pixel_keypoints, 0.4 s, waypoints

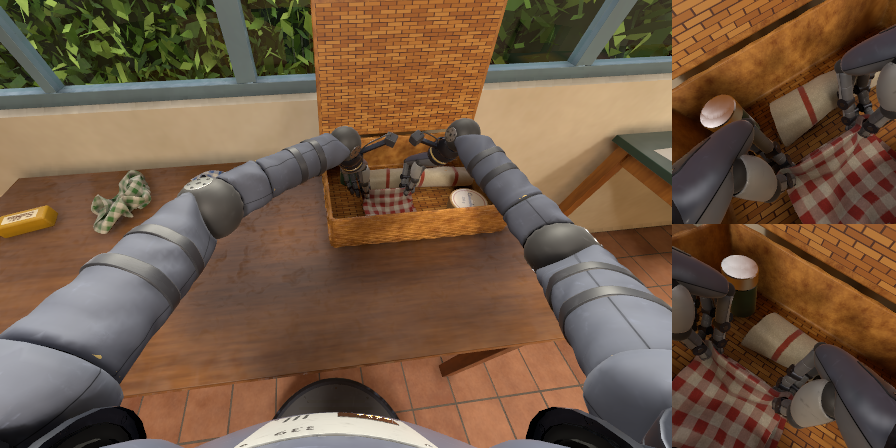R 205 -102 761, -21 82 54, -24 -58 78, 0, tips 14 38 124, 21 51 126, 4 52 125, -12 46 121, -27 69 109. L 91 -93 754, 28 77 57, -3 60 -80, 0, tips 14 -38 125, 21 -51 126, 4 -53 125, -12 -47 121, -27 -49 109. Base. Head 0 52. Camera 595, 0 -62 -79

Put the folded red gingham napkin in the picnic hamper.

R580382527566442527563437526t503518494i498487495m501497499l499501500 L518389527528446526527441526t503479493i499512495m501504498r500500500l500500500 B500500500 E499500
